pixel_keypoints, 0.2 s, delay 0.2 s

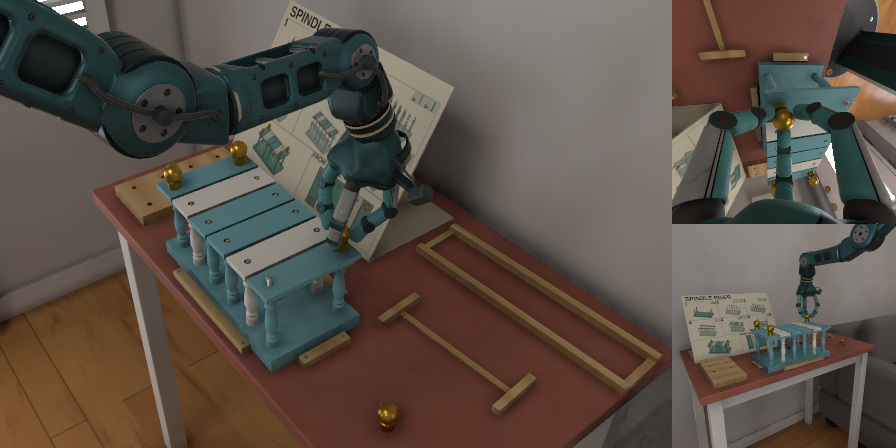R 7 7 950, -29 78 55, -94 -12 -32, 27, tips 0 -22 153, 19 11 153, -19 11 153. Base. Camera 763, 1 -78 -62

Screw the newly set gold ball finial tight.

R534396496514510496492503504t500507498i492495496m508495496 B500500500
